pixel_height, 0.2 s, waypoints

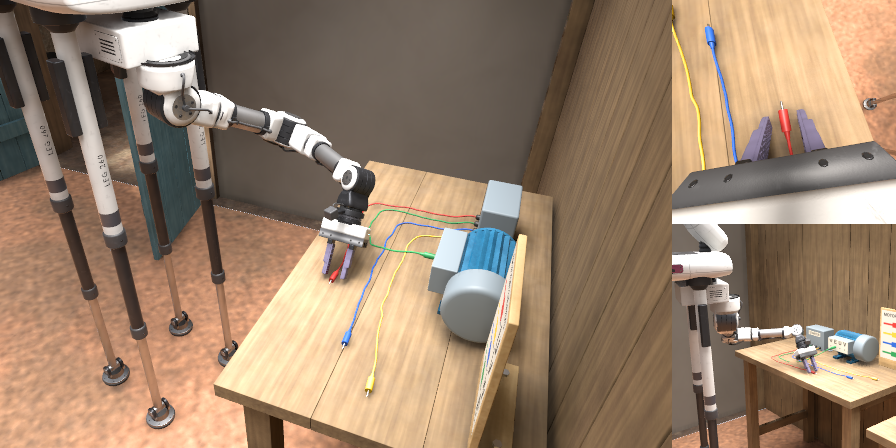R 24 776 930, -22 81 -54, -92 0 39, 36. Base. Camera 795, 2 57 82, 100 -3 0

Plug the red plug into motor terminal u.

R334272016500500500500
